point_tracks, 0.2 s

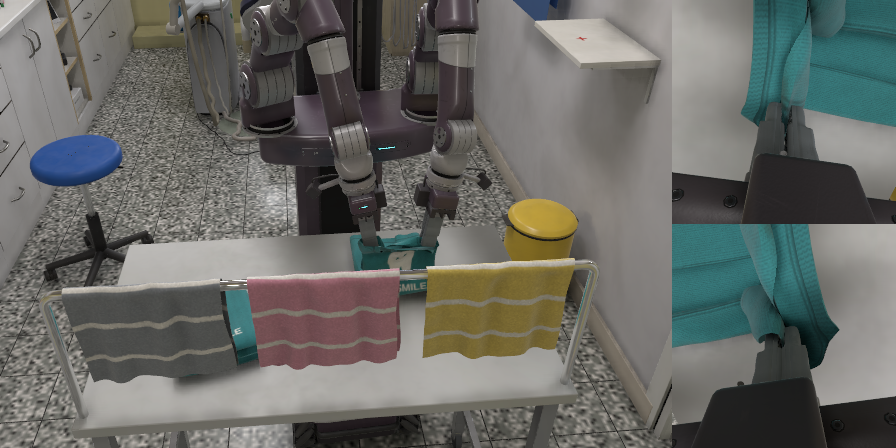R 68 34 1286, 20 83 52, 8 51 -86, 4. L 186 29 1294, -15 85 50, -9 -51 85, 6. Base. Camera 1696, -1 -82 -57
0: (358.4, 188.3, 1.223)
1: (368.3, 236.8, 1.296)
2: (369.8, 243.1, 1.275)
10: (441.1, 184.8, 1.234)
11: (425.7, 234.0, 1.305)
12: (428.5, 240.9, 1.283)
base: (0.000, 0.000, 0.000)

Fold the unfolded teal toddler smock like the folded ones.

0: (358.6, 189.1, 1.221)
1: (368.4, 237.4, 1.294)
2: (370.0, 244.4, 1.272)
10: (441.1, 185.6, 1.232)
11: (425.8, 234.9, 1.303)
12: (428.5, 241.9, 1.280)
base: (-0.001, 0.000, 0.000)
